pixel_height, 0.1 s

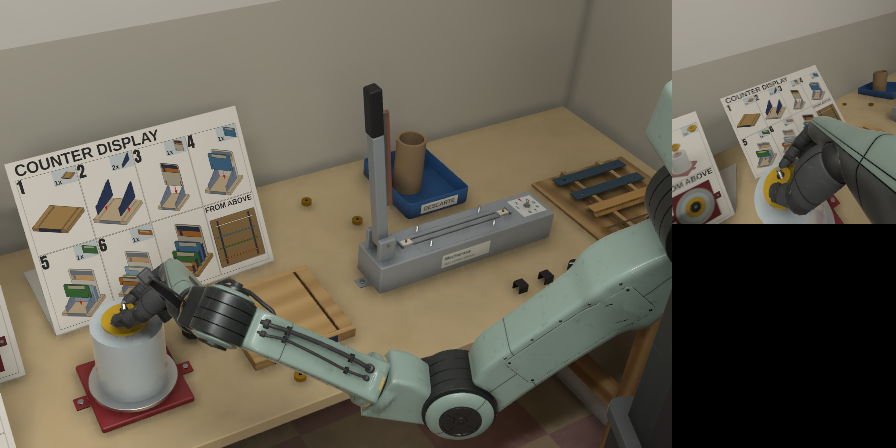R -277 933 1012, -76 64 13, 18 2 98, 12, tips 20 34 149, 21 77 150, 8 54 76, -14 51 68. Camera 1101, 2 60 80, 100 -4 0

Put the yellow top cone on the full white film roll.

R126310165500500500488t502513497i502488497m500499501r500500500
